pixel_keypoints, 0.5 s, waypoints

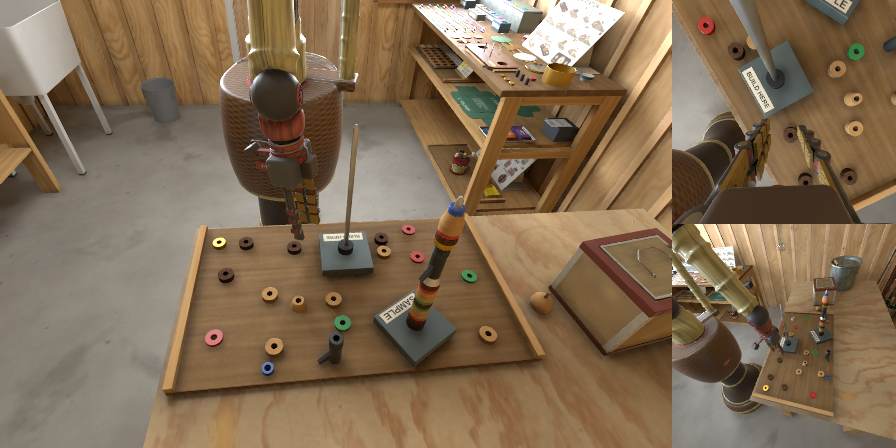R -69 -2 763, 10 75 66, -34 65 -68, 44. Camera 622, 4 -72 -69

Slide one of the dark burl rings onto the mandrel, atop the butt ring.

R449439506463491511449523506
